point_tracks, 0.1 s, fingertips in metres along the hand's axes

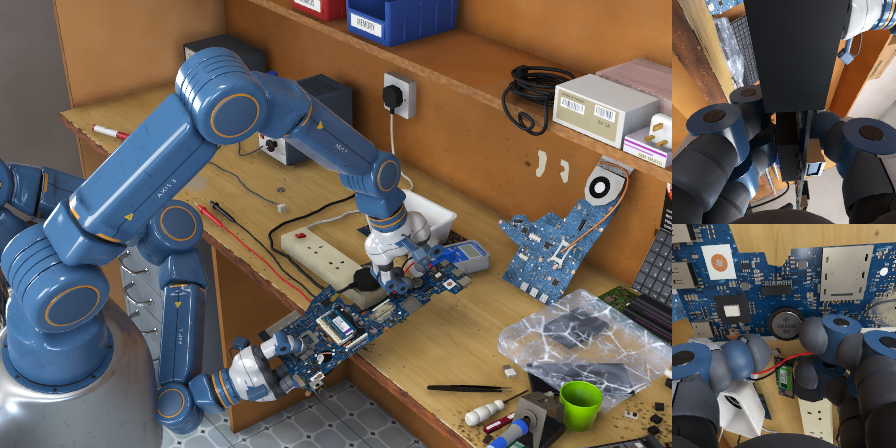R 123 77 1574, 33 72 61, -85 50 -13, 16, tips 0 -20 108, 15 18 109, -15 18 109. L -56 212 1548, 92 -40 0, -31 -71 -62, 7, tips 0 19 115, 16 -11 120, -15 -10 119. Camera 1800, -2 -86 -50
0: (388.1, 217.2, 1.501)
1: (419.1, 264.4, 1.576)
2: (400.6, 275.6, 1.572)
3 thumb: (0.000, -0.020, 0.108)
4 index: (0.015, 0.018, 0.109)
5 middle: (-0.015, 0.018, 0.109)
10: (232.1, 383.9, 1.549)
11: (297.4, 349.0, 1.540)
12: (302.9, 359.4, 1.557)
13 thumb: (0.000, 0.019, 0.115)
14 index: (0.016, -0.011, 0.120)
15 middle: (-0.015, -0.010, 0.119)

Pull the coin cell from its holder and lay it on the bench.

0: (389.0, 218.0, 1.502)
1: (419.4, 265.4, 1.577)
2: (400.8, 276.4, 1.573)
5 middle: (-0.015, 0.019, 0.110)
10: (232.4, 383.9, 1.549)
11: (298.2, 350.1, 1.542)
12: (302.4, 357.9, 1.554)
13 thumb: (0.000, -0.002, 0.099)
14 index: (0.017, 0.012, 0.103)
15 middle: (-0.016, 0.011, 0.104)
